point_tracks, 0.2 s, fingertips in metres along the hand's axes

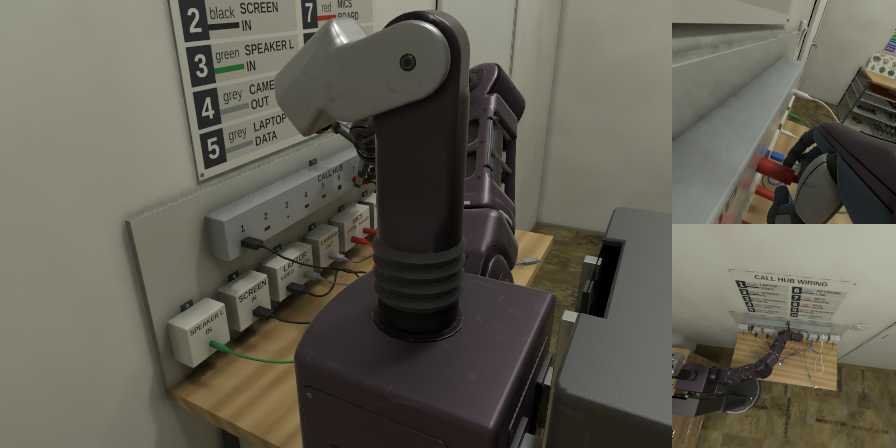R 61 -86 1112, -29 76 58, 61 -32 73, 10, tips 11 24 89, 15 55 91, 5 37 54, -8 36 48, -18 35 43. Base. Camera 1422, -5 -92 -40
0: (381.5, 137.0, 1.043)
1: (358.8, 185.7, 1.101)
2: (366.5, 182.1, 1.123)
3 thumb: (0.011, 0.024, 0.089)
4 index: (0.015, 0.055, 0.091)
5 middle: (0.005, 0.037, 0.054)
6 ring: (-0.008, 0.036, 0.048)
7 little: (-0.018, 0.035, 0.043)
base: (0.000, 0.000, 0.000)

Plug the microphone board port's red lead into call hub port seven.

0: (391.3, 135.0, 1.029)
1: (367.4, 184.6, 1.087)
2: (375.8, 180.6, 1.111)
3 thumb: (0.013, 0.021, 0.090)
4 index: (0.014, 0.059, 0.092)
5 middle: (0.005, 0.036, 0.060)
6 ring: (-0.008, 0.034, 0.054)
7 little: (-0.017, 0.033, 0.048)
base: (0.000, 0.000, -0.001)
